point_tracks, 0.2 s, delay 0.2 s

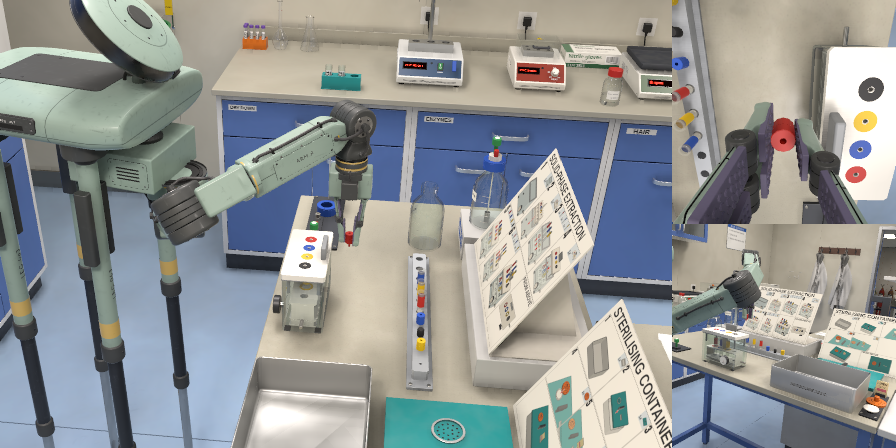R 27 19 1603, -2 88 48, -100 -6 7, 16. Base. Camera 1026, 3 -87 -49
0: (350.0, 179.7, 1.545)
1: (357.0, 232.9, 1.602)
2: (339.6, 231.9, 1.604)
base: (0.000, 0.000, 0.000)

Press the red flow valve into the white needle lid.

0: (320.5, 163.0, 1.606)
1: (325.6, 214.5, 1.664)
2: (313.1, 213.7, 1.666)
